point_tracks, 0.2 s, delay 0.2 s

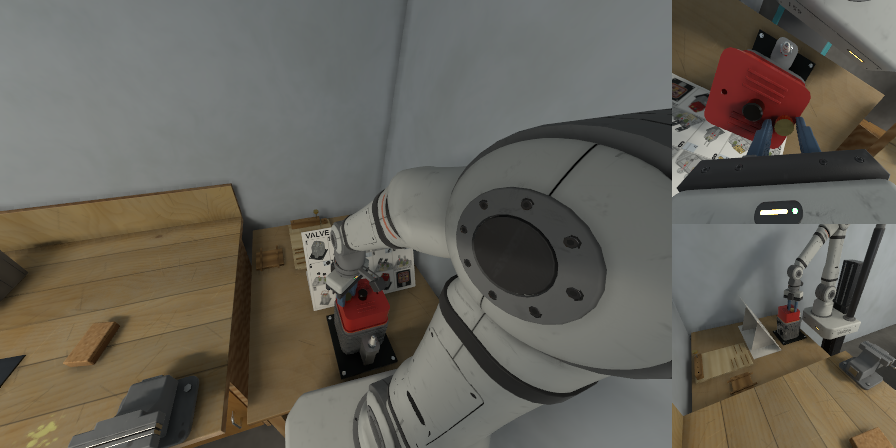R 29 196 609, -1 77 64, -67 48 -57, 34. Base. Camera 785, 0 -77 -64
0: (347.5, 267.0, 0.532)
1: (351.8, 288.9, 0.625)
2: (339.1, 302.0, 0.594)
base: (0.000, 0.000, 0.000)

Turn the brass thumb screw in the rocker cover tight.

0: (347.4, 267.0, 0.533)
1: (343.6, 286.9, 0.630)
2: (347.7, 304.2, 0.589)
